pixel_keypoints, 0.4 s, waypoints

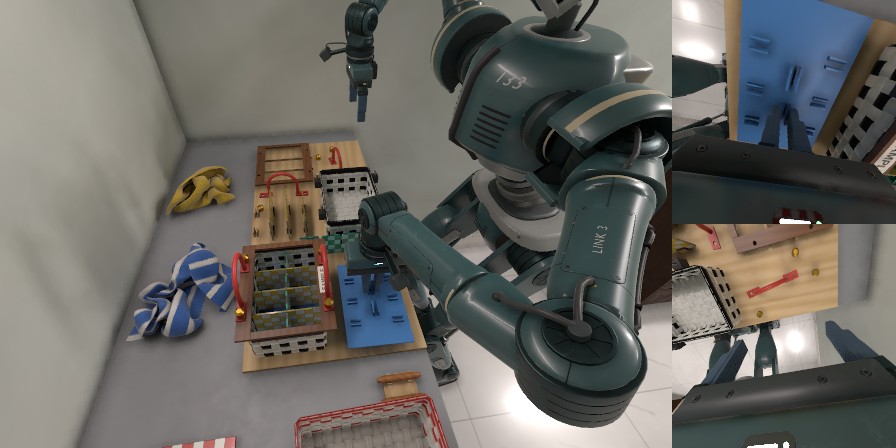R 58 -324 885, 0 70 72, -14 -71 69, 110. L 73 127 664, -1 69 72, -99 7 -8, 11. Base. Camera 614, 0 -70 -72

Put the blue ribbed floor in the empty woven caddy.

R522255500 L535464473525531477535530476 B500500500
